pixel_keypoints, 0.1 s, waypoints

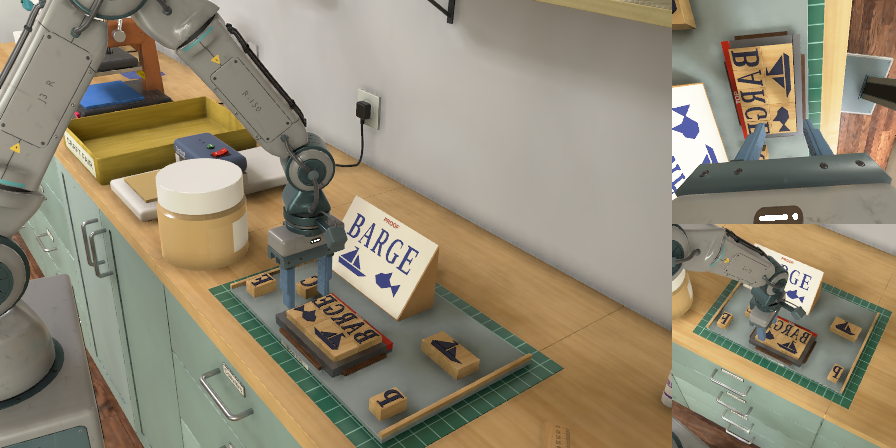R -47 109 1065, -3 88 47, -82 25 -52, 54. Base. Camera 1561, 2 -88 -47

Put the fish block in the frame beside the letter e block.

R467471467498560479435593458 B500500500
